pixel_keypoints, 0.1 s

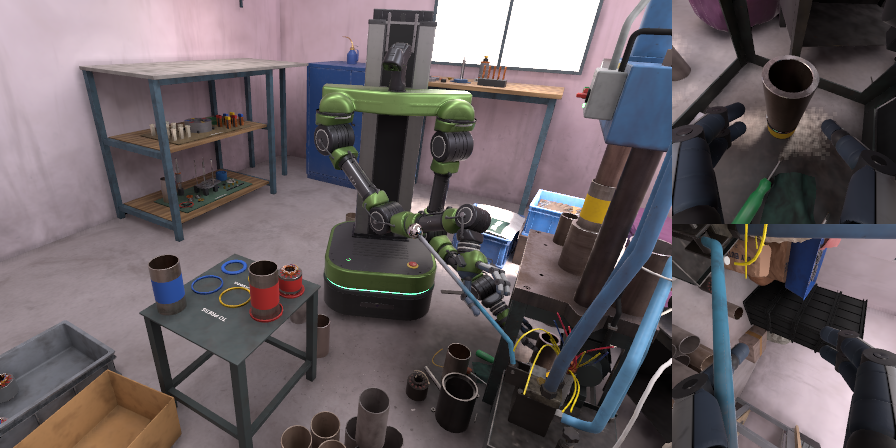R 384 192 972, 14 72 -68, 46 -66 -60, 79, tips 0 -48 146, 12 47 147, -12 48 146. L 686 402 1362, 75 64 17, -17 43 -88, 84, tips 0 51 146, 12 -50 147, -12 -50 146. Base. Camera 1119, 4 -89 -45

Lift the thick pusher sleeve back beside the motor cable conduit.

R635554495642622490665596498t500512501i500500500m500500500 L674644502701688506693660499t500500500i500500500m500500500 B500500500
